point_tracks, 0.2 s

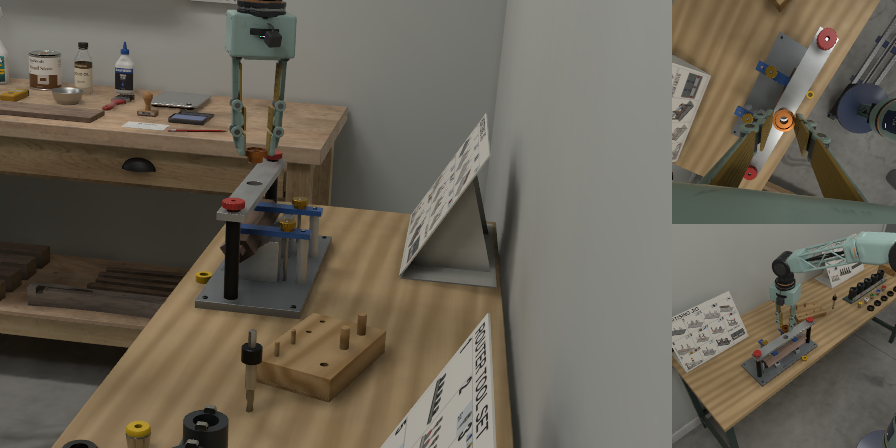R -151 -156 1923, -6 96 28, -97 1 -25, 43. Camera 1558, 6 -95 -30
0: (257.7, 77.2, 1.889)
1: (271.4, 140.6, 1.931)
2: (238.7, 140.3, 1.915)

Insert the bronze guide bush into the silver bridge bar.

0: (257.1, 87.9, 1.894)
1: (268.6, 150.5, 1.936)
2: (241.0, 150.5, 1.923)
